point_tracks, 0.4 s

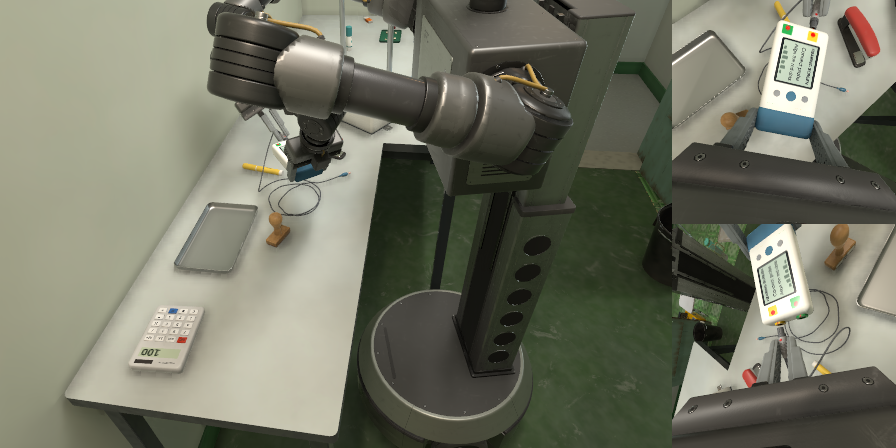R -134 -223 1144, 53 79 30, -81 58 -8, 10. L -64 -121 1036, -19 39 90, 88 -35 33, 70. Base. Camera 750, -4 -74 -67
0: (252.1, 90.2, 1.108)
1: (285.6, 129.4, 1.145)
2: (275.6, 136.3, 1.143)
10: (314.5, 139.6, 0.927)
11: (324.2, 163.0, 1.051)
12: (288.3, 175.3, 1.021)
base: (0.000, 0.000, 0.000)

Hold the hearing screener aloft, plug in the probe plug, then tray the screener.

0: (253.2, 91.6, 1.103)
1: (285.2, 131.9, 1.140)
2: (278.6, 136.5, 1.138)
10: (314.1, 139.1, 0.928)
11: (321.9, 163.0, 1.049)
12: (289.9, 173.9, 1.023)
